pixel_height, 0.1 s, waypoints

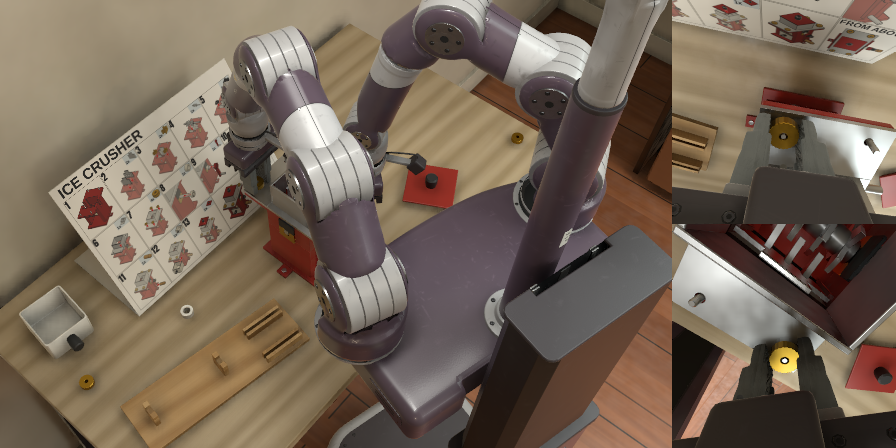R 48 1189 849, 0 100 -1, -12 1 99, 24. L -148 1190 911, 0 100 0, 63 0 77, 24. Base. Camera 1364, 0 83 56, 100 0 0

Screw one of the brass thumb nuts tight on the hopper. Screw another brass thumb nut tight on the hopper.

R363207174501610499476 L256179174500611500476 B500500499
